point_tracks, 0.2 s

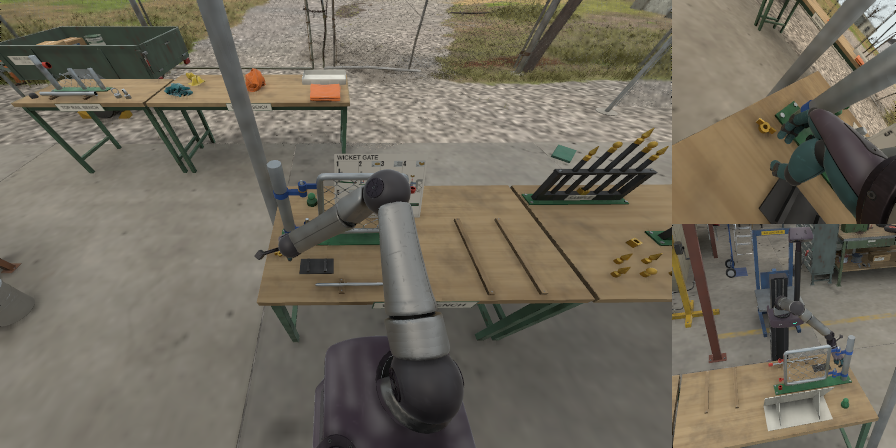R -195 121 914, 0 64 77, -37 -71 59, 35, tips 15 22 124, 24 72 125, 7 72 125, -10 41 66, -22 39 60. Base. Head 0 50. Camera 1612, 0 -64 -77
0: (282.0, 235.1, 0.822)
1: (288.9, 258.2, 0.898)
2: (285.6, 247.4, 0.931)
3: (0.015, 0.022, 0.124)
4: (0.024, 0.072, 0.125)
5: (0.007, 0.072, 0.125)
6: (-0.010, 0.041, 0.066)
7: (-0.022, 0.039, 0.060)
base: (0.000, 0.000, 0.000)
head: (-0.001, 0.873)

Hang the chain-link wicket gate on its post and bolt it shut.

0: (280.5, 233.9, 0.817)
1: (287.8, 257.3, 0.892)
2: (284.6, 246.5, 0.926)
3: (0.015, 0.021, 0.124)
6: (-0.010, 0.041, 0.065)
7: (-0.021, 0.039, 0.060)
head: (0.001, 0.874)
